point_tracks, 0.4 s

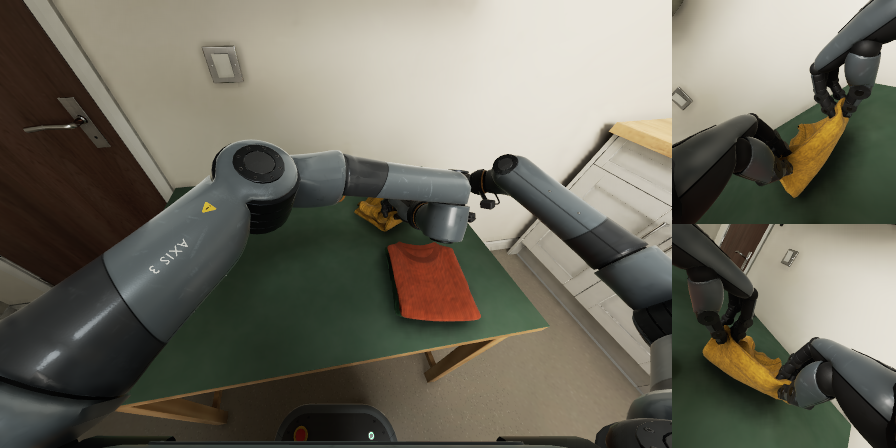R 279 -77 694, -31 49 81, -68 -71 17, 3, tips 13 46 122, 25 62 125, 6 68 124, -14 59 121. L 175 -26 646, -7 38 92, 33 88 -34, 4, tips 17 -45 123, 25 -62 126, 6 -67 124, -13 -57 121. Base. Head 0 46. Camera 524, 0 -70 -72
0: (454.0, 171.9, 0.597)
1: (427.9, 200.8, 0.692)
2: (422.4, 195.7, 0.696)
3: (0.013, 0.046, 0.122)
4: (0.025, 0.062, 0.125)
5: (0.006, 0.068, 0.124)
6: (-0.014, 0.059, 0.121)
10: (412.1, 192.9, 0.535)
11: (397.5, 217.6, 0.642)
12: (394.1, 210.4, 0.650)
13: (0.017, -0.045, 0.123)
14: (0.025, -0.062, 0.126)
15: (0.006, -0.067, 0.124)
16: (-0.013, -0.057, 0.121)
base: (0.000, 0.000, 0.000)
head: (0.001, 0.800)

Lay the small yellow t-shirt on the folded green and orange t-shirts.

0: (462.1, 176.3, 0.578)
1: (434.0, 204.0, 0.676)
2: (429.5, 199.0, 0.681)
3: (0.020, 0.072, 0.110)
4: (0.023, 0.043, 0.118)
5: (0.006, 0.061, 0.122)
6: (-0.014, 0.058, 0.120)
10: (414.7, 194.6, 0.526)
11: (400.2, 218.3, 0.634)
12: (397.8, 211.9, 0.641)
13: (0.021, -0.072, 0.109)
14: (0.023, -0.040, 0.118)
15: (0.006, -0.061, 0.122)
16: (-0.014, -0.057, 0.121)
head: (-0.001, 0.799)
